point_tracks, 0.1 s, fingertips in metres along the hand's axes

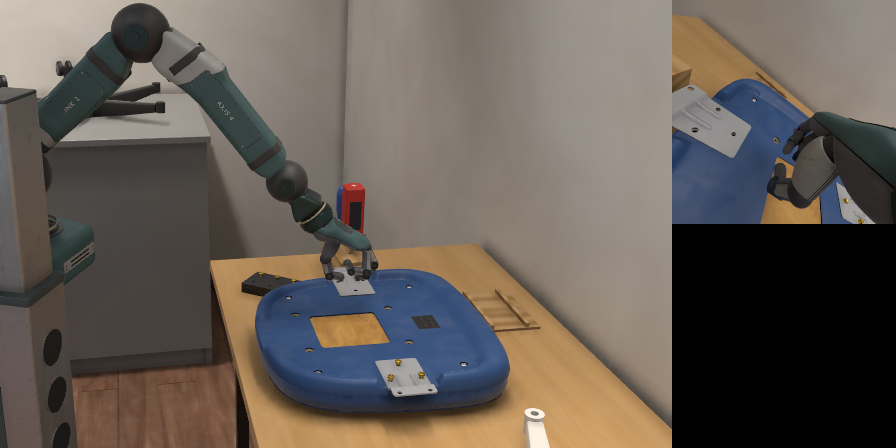R 25 112 1664, 0 94 34, 100 -1 2, 8, tips 17 30 107, 18 64 108, 6 44 74. Base. Camera 787, 3 -94 -34
0: (348.6, 222.4, 1.623)
1: (340.9, 282.1, 1.664)
2: (355.8, 281.9, 1.664)
3 thumb: (0.017, 0.030, 0.107)
4 index: (0.018, 0.064, 0.108)
5 middle: (0.006, 0.044, 0.074)
base: (0.000, 0.000, 0.000)

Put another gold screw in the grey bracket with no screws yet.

0: (334.4, 213.2, 1.670)
1: (327.9, 271.7, 1.710)
2: (342.1, 270.9, 1.713)
4 index: (0.017, 0.064, 0.108)
